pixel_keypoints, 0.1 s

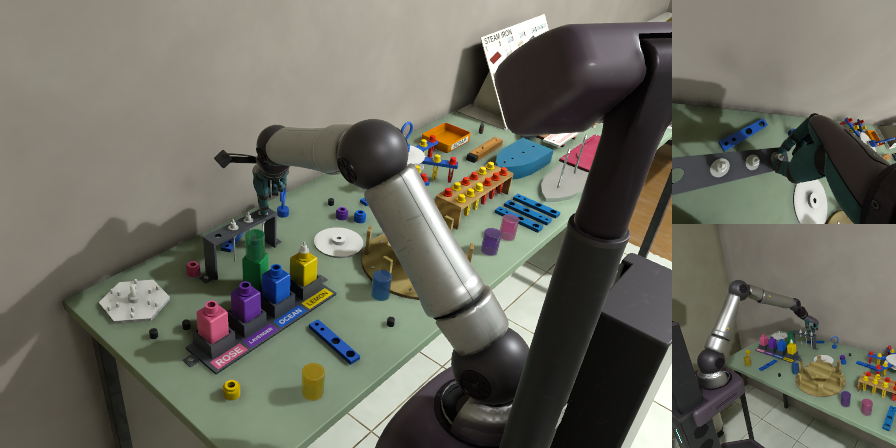R -160 -38 1411, -5 83 55, -21 -55 81, 1, tips 15 34 125, 16 58 127, 7 43 74, -10 40 66, -22 39 60. Base. Camera 880, 5 -83 -56

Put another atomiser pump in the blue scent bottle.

R426401500427476502426471498t501509496i502491496m500500497r500500497l501500498
